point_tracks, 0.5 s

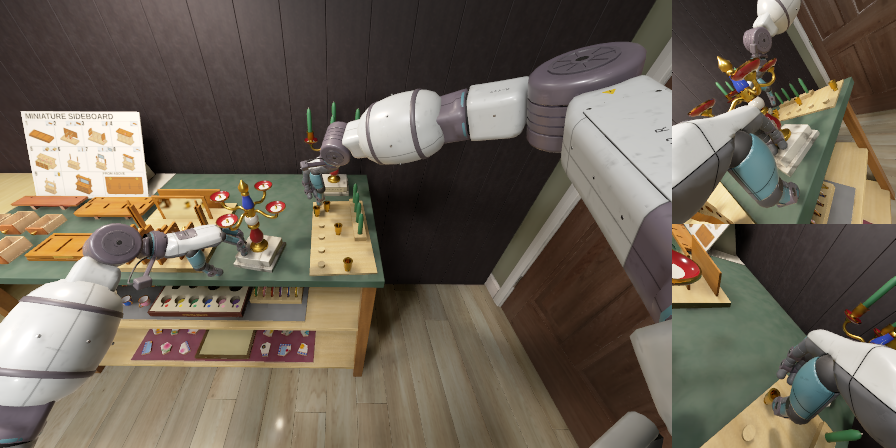R -68 -92 855, 0 77 64, -48 -56 67, 31, tips 21 32 153, 33 83 155, 9 84 154. L -295 100 695, 26 56 79, -68 68 -26, 61, tips 22 -17 153, 30 -99 155, 6 -99 154. Base. Head -24 40. Camera 561, 0 -77 -64
0: (313.1, 163.5, 0.779)
1: (318.3, 199.7, 0.838)
2: (311.9, 192.4, 0.873)
3: (0.021, 0.032, 0.153)
4: (0.033, 0.083, 0.155)
5: (0.009, 0.084, 0.154)
10: (199.0, 236.9, 0.600)
11: (216.8, 269.9, 0.684)
12: (240.1, 248.8, 0.705)
13: (0.022, -0.017, 0.153)
14: (0.030, -0.099, 0.155)
15: (0.006, -0.099, 0.154)
base: (0.000, 0.000, 0.000)
head: (-0.422, 0.690)

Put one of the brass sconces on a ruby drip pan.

0: (313.5, 175.0, 0.807)
1: (318.5, 209.2, 0.866)
2: (312.3, 201.9, 0.900)
3: (0.021, 0.033, 0.153)
4: (0.034, 0.083, 0.155)
5: (0.009, 0.084, 0.155)
10: (202.4, 240.2, 0.612)
11: (220.1, 271.8, 0.694)
12: (239.4, 255.2, 0.714)
15: (0.006, -0.090, 0.155)
